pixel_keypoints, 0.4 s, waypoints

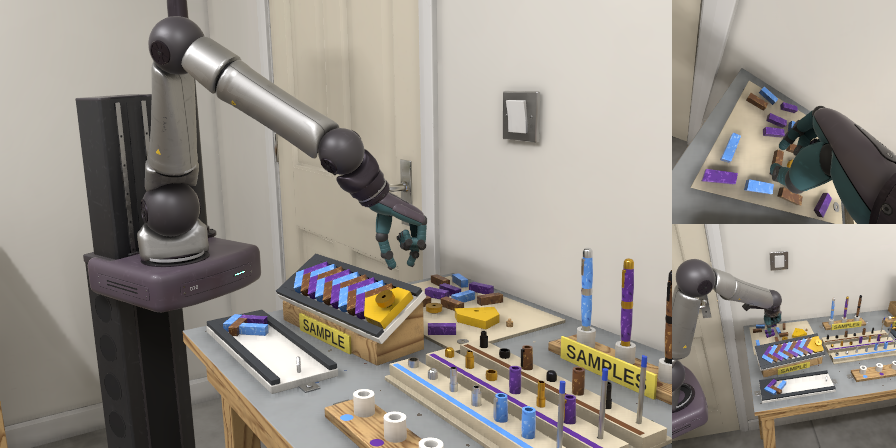R 117 65 1278, 4 97 22, 94 -11 33, 11, tips 15 29 124, 15 66 126, 6 44 74, -10 40 66, -21 39 59. Base. Camera 1295, -4 -97 -22

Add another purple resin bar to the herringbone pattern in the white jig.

R593486532590583528598578534t500500500i500500500m500500500r500500500l500500500 B500500500
